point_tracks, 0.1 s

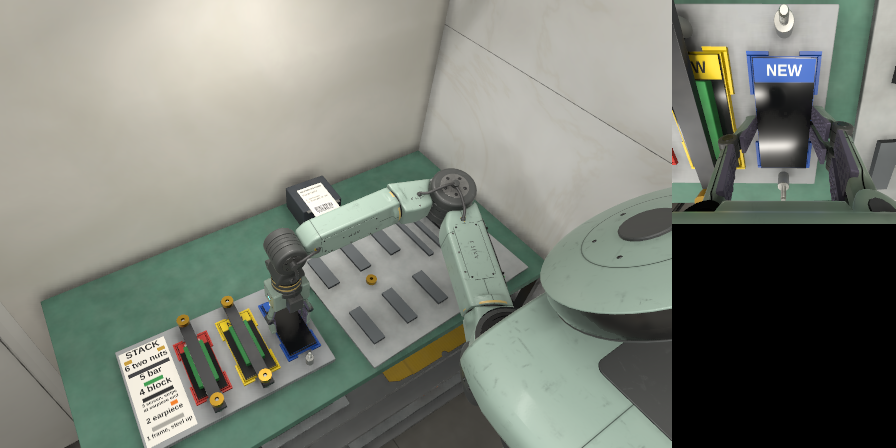R -109 220 1129, -5 68 73, 86 -34 37, 66. Base. Camera 1021, 4 -68 -73
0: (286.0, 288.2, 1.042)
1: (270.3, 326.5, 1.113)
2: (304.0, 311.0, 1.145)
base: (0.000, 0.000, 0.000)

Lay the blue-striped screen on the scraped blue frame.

0: (286.1, 289.2, 1.043)
1: (270.9, 327.2, 1.116)
2: (303.5, 312.2, 1.147)
